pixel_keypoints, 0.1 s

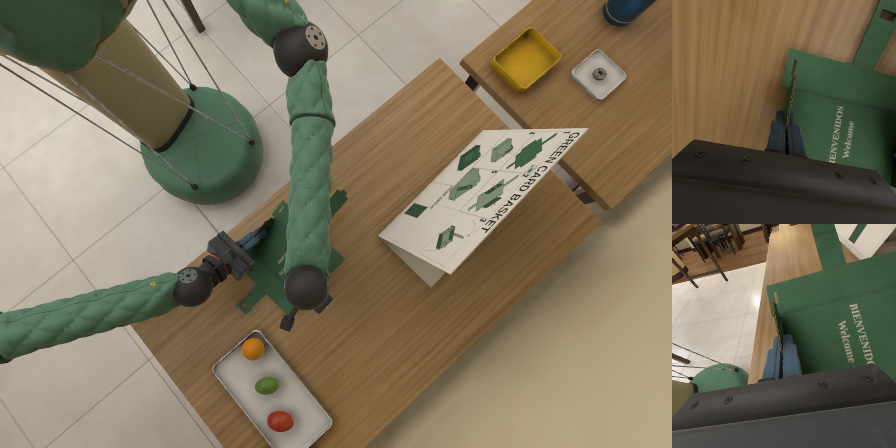R -193 24 933, 59 -55 59, 73 68 -10, 1. L -65 164 917, -4 20 98, -72 -68 11, 1. Camera 1759, 0 -16 -99

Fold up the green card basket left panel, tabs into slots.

R391546494424508510427513511 L479581516473591508477596509
